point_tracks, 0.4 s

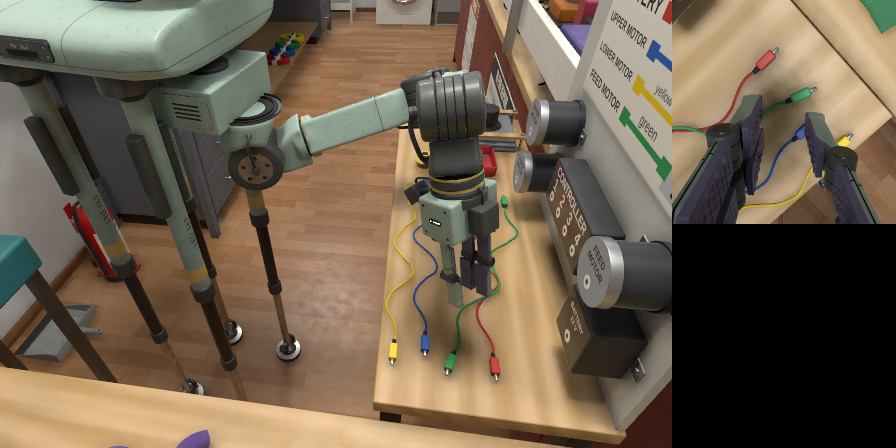R 176 85 580, 20 87 45, -80 42 -44, 30. Base. Camera 598, -4 -76 -65
0: (458.0, 207.6, 0.526)
1: (476.5, 276.8, 0.591)
2: (452.0, 294.6, 0.569)
base: (0.000, 0.000, 0.000)

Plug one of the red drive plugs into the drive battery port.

0: (487.6, 222.9, 0.531)
1: (501.2, 296.3, 0.588)
2: (469.7, 307.1, 0.576)
